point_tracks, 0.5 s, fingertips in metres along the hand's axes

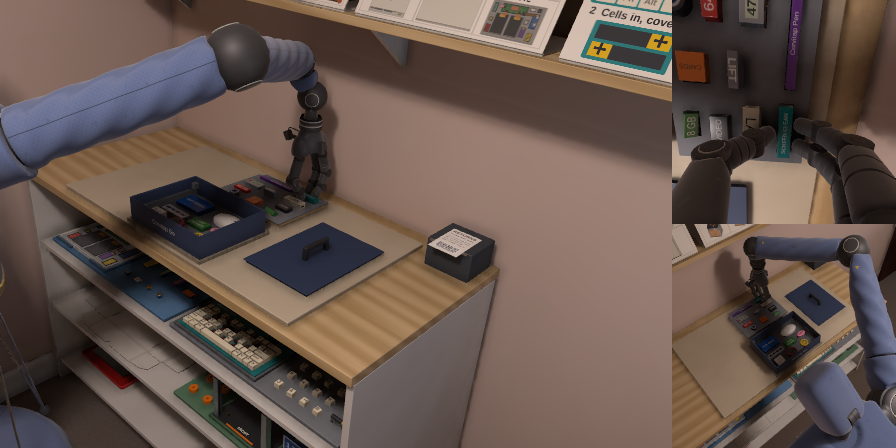R -79 -89 1726, -7 88 46, 65 -31 69, 22, tips 0 -23 177, 15 22 178, -15 22 178. Base. Camera 782, 7 -88 -47
0: (308.3, 148.6, 1.671)
1: (300.6, 192.3, 1.712)
2: (311.1, 188.1, 1.741)
3 thumb: (0.000, -0.023, 0.177)
4 index: (0.015, 0.022, 0.178)
5 middle: (-0.015, 0.022, 0.178)
base: (0.000, 0.000, 0.000)

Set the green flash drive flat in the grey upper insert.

0: (308.7, 139.8, 1.660)
1: (300.8, 184.0, 1.701)
2: (311.5, 179.8, 1.730)
4 index: (0.015, 0.021, 0.178)
5 middle: (-0.015, 0.021, 0.178)
